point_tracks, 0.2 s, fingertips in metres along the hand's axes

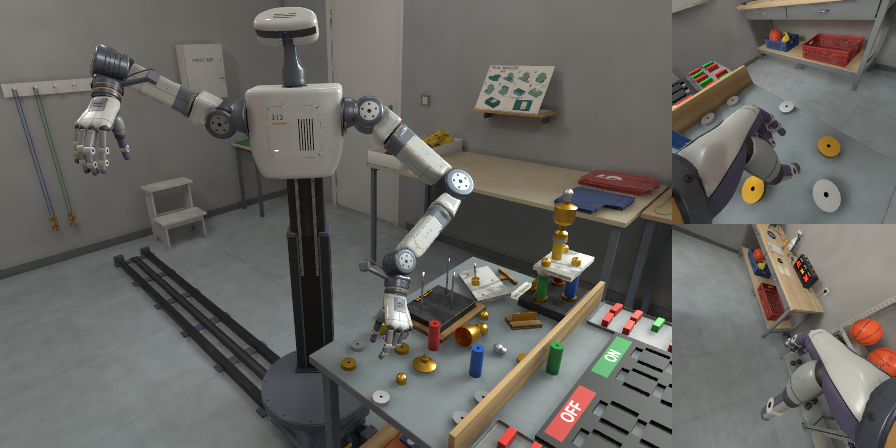R -494 -139 960, 3 92 38, -2 39 -92, 96, tips 15 -12 123, 21 106 124, 4 106 125, -13 107 122, -28 104 102. L 108 314 1111, -37 89 27, -24 -37 90, 33, tips 15 -14 125, 15 -80 125, 6 -43 74, -10 -40 66, -22 -39 60. Base. Camera 775, -3 -92 -38
0: (100.0, 104.8, 0.914)
1: (125.3, 154.0, 1.014)
2: (99.2, 167.2, 0.907)
3 thumb: (0.015, -0.012, 0.123)
4 index: (0.021, 0.106, 0.124)
5 middle: (0.004, 0.106, 0.125)
6 ring: (-0.013, 0.107, 0.122)
7 little: (-0.028, 0.104, 0.102)
10: (396.1, 305.9, 1.079)
11: (373.9, 338.8, 1.135)
12: (380.6, 351.5, 1.087)
13 thumb: (0.015, -0.014, 0.125)
14 index: (0.015, -0.080, 0.125)
15 middle: (0.006, -0.043, 0.074)
16 ring: (-0.010, -0.040, 0.066)
17 little: (-0.022, -0.039, 0.060)
base: (0.000, 0.000, 0.000)

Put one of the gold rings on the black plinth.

0: (99.9, 104.8, 0.914)
1: (125.2, 154.1, 1.014)
2: (99.2, 167.2, 0.907)
10: (386.7, 301.9, 1.068)
11: (364.9, 334.7, 1.126)
12: (370.2, 347.5, 1.078)
17 little: (-0.021, -0.039, 0.060)
